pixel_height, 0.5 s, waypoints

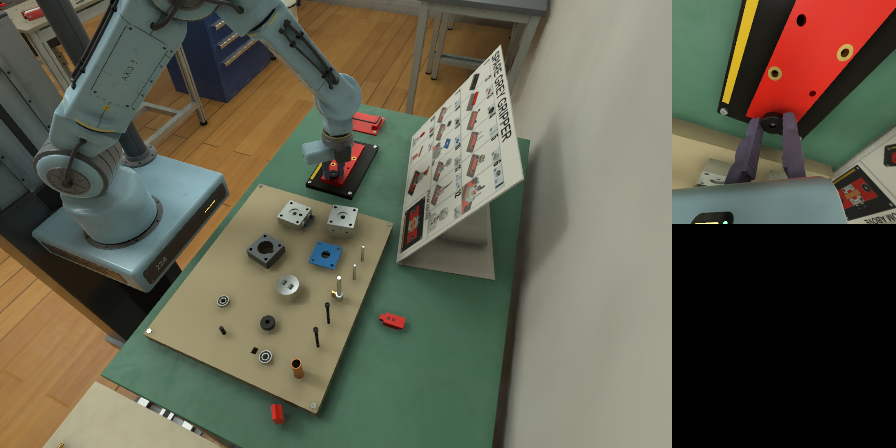R -5 586 649, 0 100 0, 95 0 32, 23. Base. Camera 602, -1 77 64, 100 2 0

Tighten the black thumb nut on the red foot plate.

R337173019500616500477 B500500500
